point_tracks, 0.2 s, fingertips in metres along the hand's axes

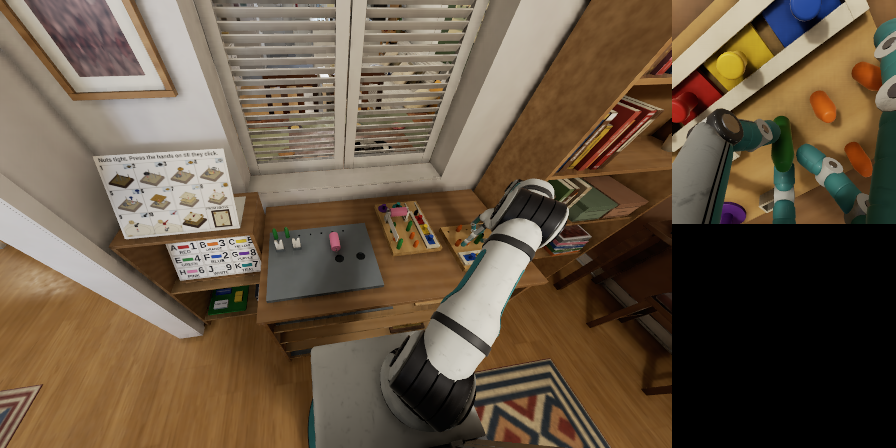R 614 52 950, -4 64 77, -15 -77 62, 22, tips 0 -19 145, 98 -32 140, 11 15 146, -11 15 145, -97 -32 141. Base. Head -8 48. Camera 809, 2 -66 -75
0: (496.4, 216.5, 0.858)
1: (482.4, 239.1, 0.937)
2: (477.0, 231.2, 0.963)
3 thumb: (0.000, -0.019, 0.145)
4 index: (0.098, -0.032, 0.140)
5 middle: (0.011, 0.015, 0.146)
6 ring: (-0.011, 0.015, 0.145)
7 little: (-0.097, -0.032, 0.141)
base: (0.000, 0.000, 0.000)
head: (-0.141, 0.838)

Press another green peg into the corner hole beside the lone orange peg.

0: (496.4, 216.6, 0.858)
1: (482.6, 239.5, 0.936)
2: (476.7, 230.9, 0.965)
3 thumb: (0.000, -0.021, 0.146)
4 index: (0.109, -0.036, 0.132)
5 middle: (0.013, 0.017, 0.147)
6 ring: (-0.012, 0.016, 0.146)
7 little: (-0.109, -0.036, 0.132)
